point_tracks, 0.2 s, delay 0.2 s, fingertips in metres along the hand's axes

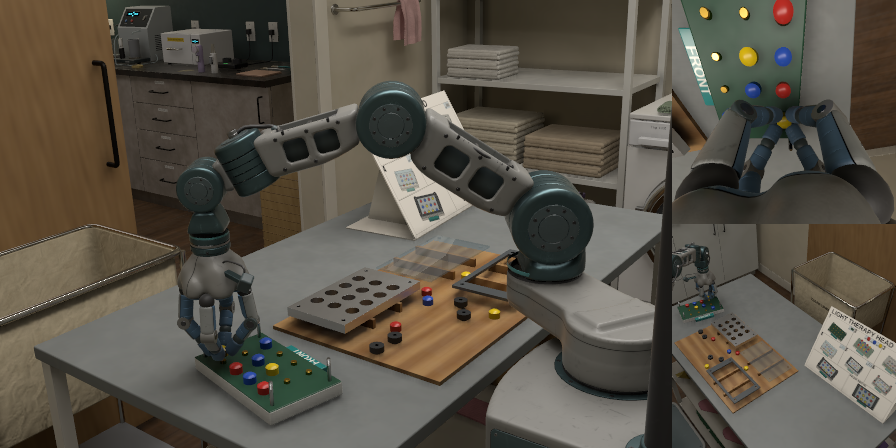R -180 189 1272, 5 95 32, -99 1 14, 14, tips 0 -16 157, 17 0 157, 0 17 157, -16 0 157. Base. Camera 634, -5 -95 -32
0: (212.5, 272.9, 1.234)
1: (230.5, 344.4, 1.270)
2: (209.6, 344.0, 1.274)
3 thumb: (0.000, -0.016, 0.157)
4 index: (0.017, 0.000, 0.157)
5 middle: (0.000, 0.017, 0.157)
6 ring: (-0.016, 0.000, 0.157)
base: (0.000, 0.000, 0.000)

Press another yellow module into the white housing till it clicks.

0: (214.5, 279.7, 1.239)
1: (228.1, 350.6, 1.275)
2: (215.7, 350.4, 1.278)
3 thumb: (0.000, -0.002, 0.149)
4 index: (-0.004, 0.000, 0.144)
5 middle: (0.000, -0.005, 0.145)
6 ring: (0.005, 0.000, 0.144)
